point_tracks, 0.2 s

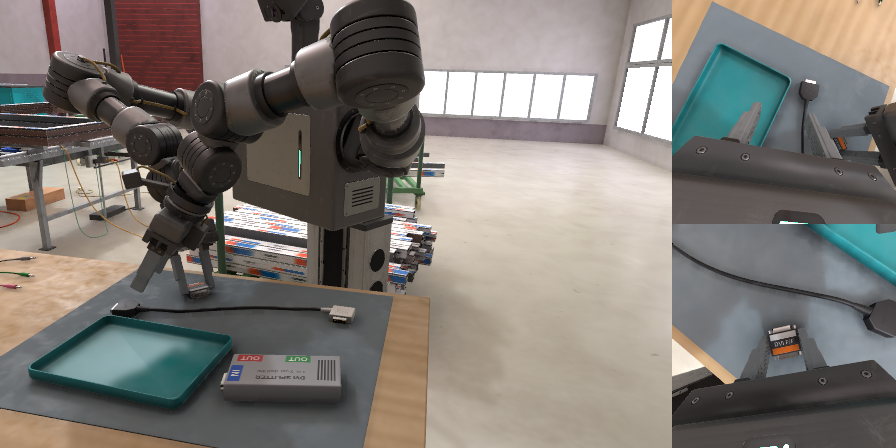R -262 116 899, 27 95 -13, -81 15 -57, 39. L -293 77 748, -53 81 26, 2 -30 95, 61. Base. Camera 404, 3 -95 -30
0: (181.5, 223.7, 0.915)
1: (211.0, 281.0, 0.916)
2: (180.3, 288.0, 0.882)
10: (182.2, 210.0, 0.716)
11: (158.0, 262.6, 0.787)
12: (137.7, 283.2, 0.709)
base: (0.000, 0.000, 0.000)

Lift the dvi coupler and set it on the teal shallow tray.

0: (181.8, 224.0, 0.916)
1: (201.8, 283.3, 0.907)
2: (190.9, 285.9, 0.894)
10: (182.1, 210.2, 0.716)
11: (157.9, 262.8, 0.786)
12: (137.6, 283.5, 0.709)
